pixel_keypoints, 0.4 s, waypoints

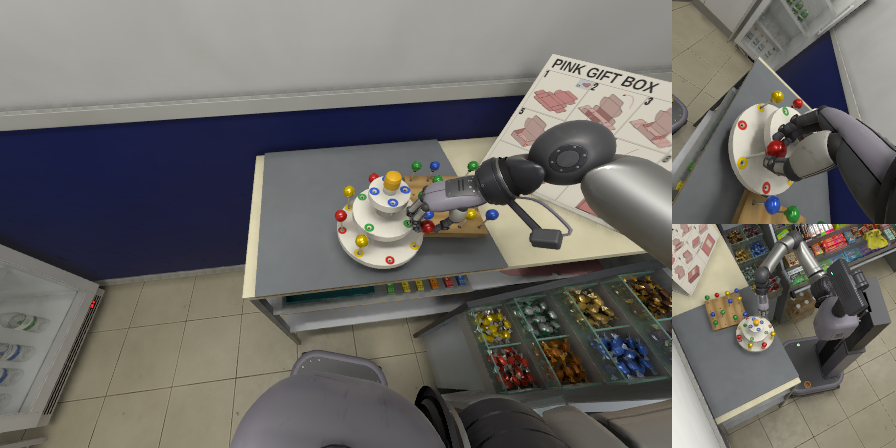R 164 4 421, 0 51 86, -98 -18 11, 19, tips 12 23 104, 20 54 105, 5 55 105, -8 35 48. Base. Head 9 56. Camera 511, 0 -55 -83

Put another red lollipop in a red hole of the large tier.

R584466474569528483555527476t501513497i499495498m500493497r500501499 B500500500
